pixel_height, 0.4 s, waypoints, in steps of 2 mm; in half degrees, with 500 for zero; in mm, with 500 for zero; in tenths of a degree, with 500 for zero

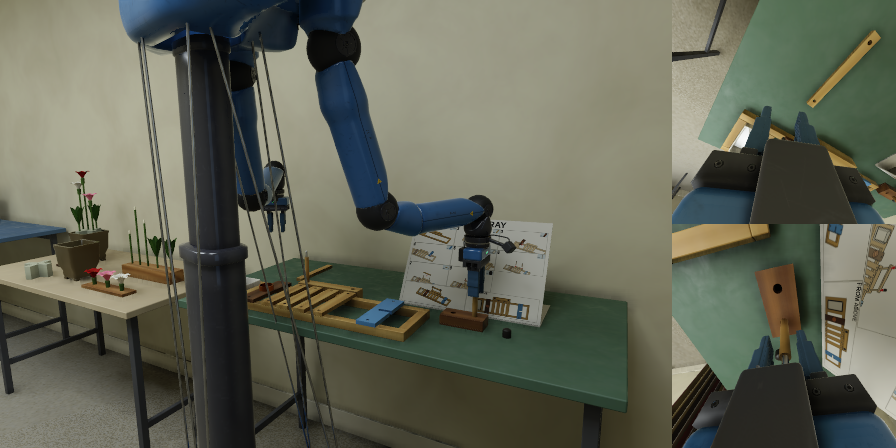R 372 400 1221, 0 100 0, 53 0 85, 36. L -234 313 1761, 0 100 0, 99 0 -11, 36. Base. Camera 1306, 0 17 99, 100 2 0

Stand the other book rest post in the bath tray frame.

R475293447500500500500 L276228496 B500500500
